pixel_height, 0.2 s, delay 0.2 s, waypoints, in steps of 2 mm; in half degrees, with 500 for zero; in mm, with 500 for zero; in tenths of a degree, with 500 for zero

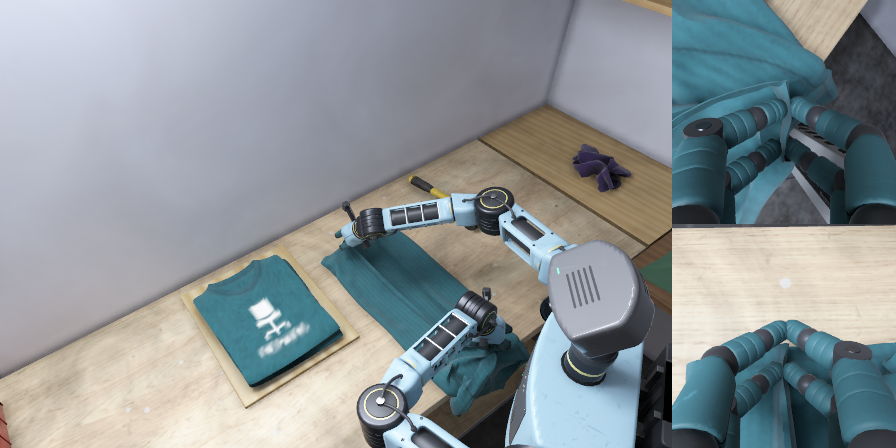R -22 1114 1057, -33 79 51, 83 -1 55, 0, tips 19 -3 131, 19 6 133, -19 6 130, -19 -7 130. L 331 1097 683, 37 90 24, 91 -29 -31, 0, tips 19 10 129, 19 -5 127, -19 -9 128, -19 7 128. Base. Camera 2049, -3 71 71, 100 5 0

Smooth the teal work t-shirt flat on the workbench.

R346237467500500500501t500524483i500463472m500470479r500531478 L492339475500501501500t499481490i500523485m500526484r500473483 B500500500
